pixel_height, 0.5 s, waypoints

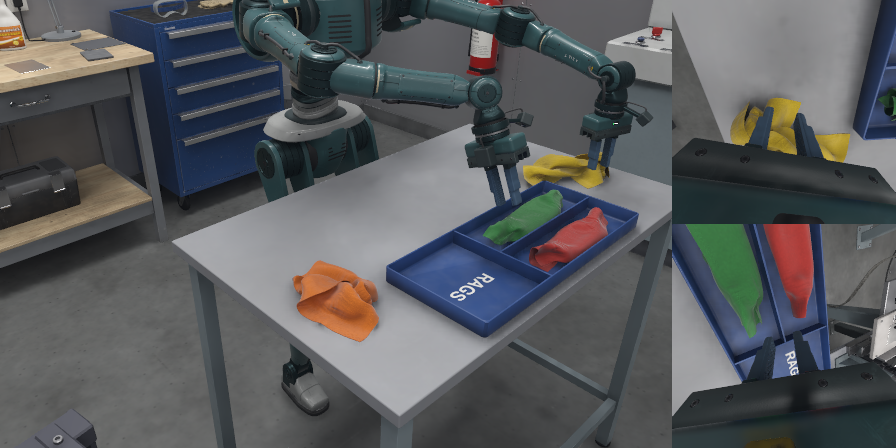R 323 545 1054, 27 92 -28, 61 -39 -69, 27. L 620 605 1350, 0 100 -1, -91 0 -41, 30. Base. Camera 665, -1 49 87, 100 2 0

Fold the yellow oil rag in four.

R507198120 L596171035500500500500 B500500500
